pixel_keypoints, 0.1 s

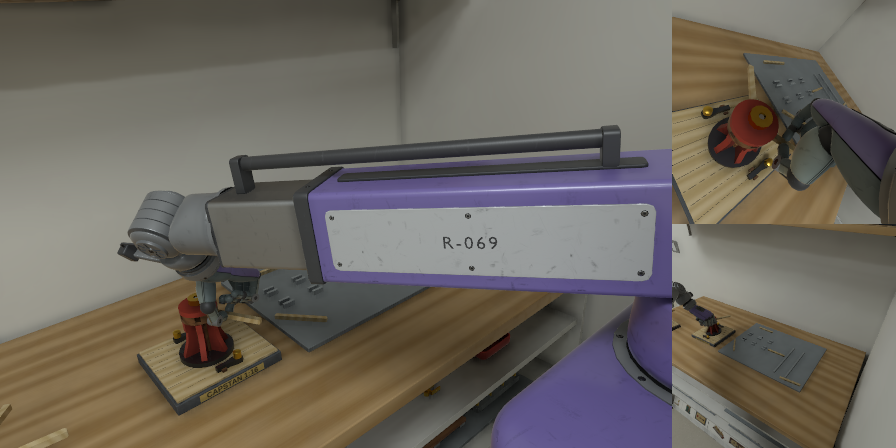R -168 150 756, 6 94 34, 39 -33 86, 0, tips 18 38 104, 19 57 104, 7 32 70, -8 29 65, -17 31 57. Base. Camera 498, -7 -93 -37

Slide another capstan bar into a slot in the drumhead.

R381537501t500498500i500501500m500500501r500500499l501500500 B500500500
